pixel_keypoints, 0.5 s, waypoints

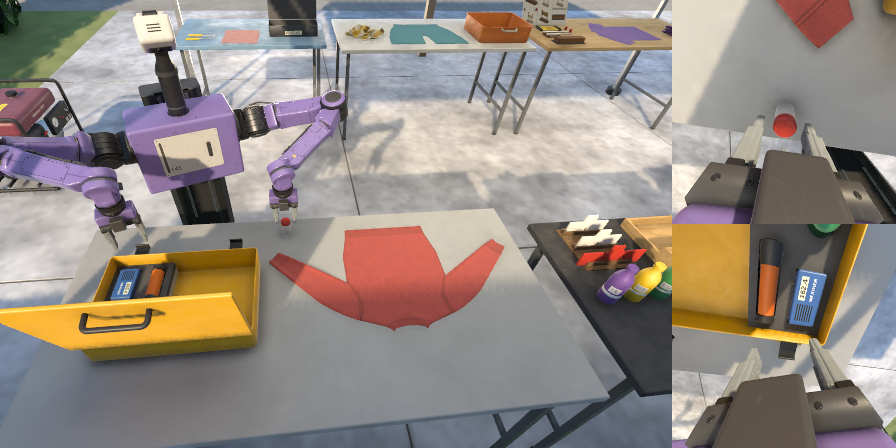R -602 47 1080, -3 71 70, -90 29 -33, 70. L -182 -21 1341, -3 71 71, -99 6 -9, 53. Base. Camera 999, 3 -71 -70

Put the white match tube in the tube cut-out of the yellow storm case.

R278477500311516500278529501 L448462518440500517459498517 B500500500
